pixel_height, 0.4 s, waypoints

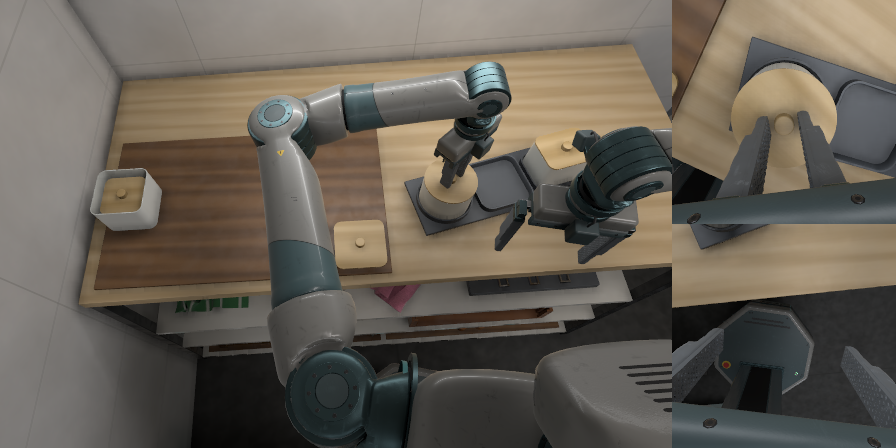R 328 698 282, 0 100 0, 98 0 -18, 128. L 223 804 497, 0 100 0, 74 0 67, 30. Base. Camera 922, -3 90 43, 100 4 0

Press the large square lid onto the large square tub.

R541248225 L442173154500500500500 B500500500
